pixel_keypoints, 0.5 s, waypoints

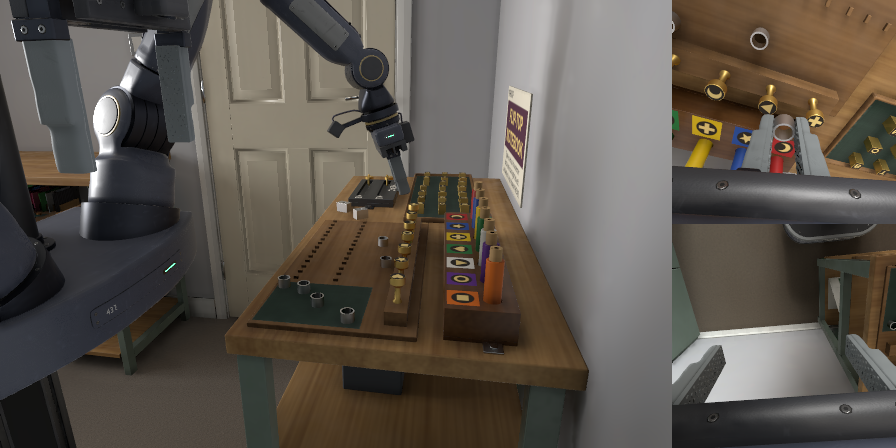R -142 -61 336, 3 95 32, 22 -31 92, 110. L 127 -73 906, 33 90 29, -3 -30 95, 18. Base. Camera 1136, -3 -95 -32

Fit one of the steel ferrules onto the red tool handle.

R272112503 L592329510624408488624413497 B499500500
